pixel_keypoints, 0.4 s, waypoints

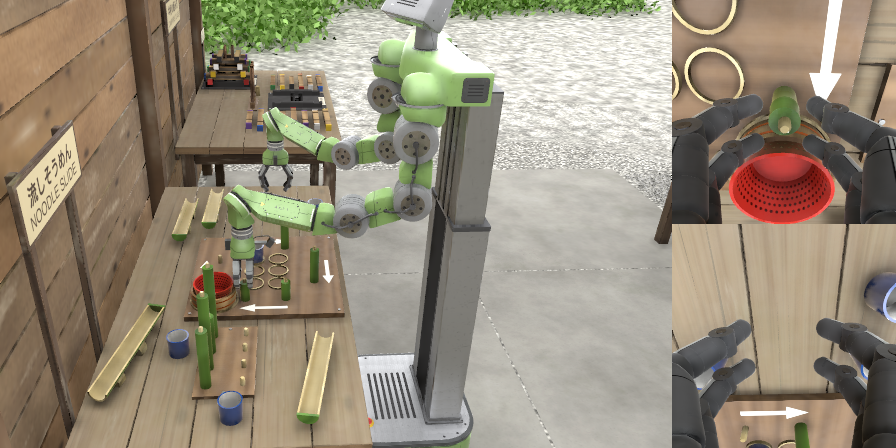R -222 -140 2290, -3 88 47, 100 -1 8, 51, tips 19 -33 147, 18 34 146, -18 34 146, -18 -34 147. L -268 162 1809, -3 88 47, 8 47 -88, 34, tips 18 25 147, 18 -25 146, -18 -25 146, -18 25 146. Base. Camera 1086, 3 -88 -47

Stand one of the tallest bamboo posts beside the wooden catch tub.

R439397500429442500451442500i500501500m500500500r500500500 L403505460405570459405553464t500500500i500499500m500499500r500501500 B500500500
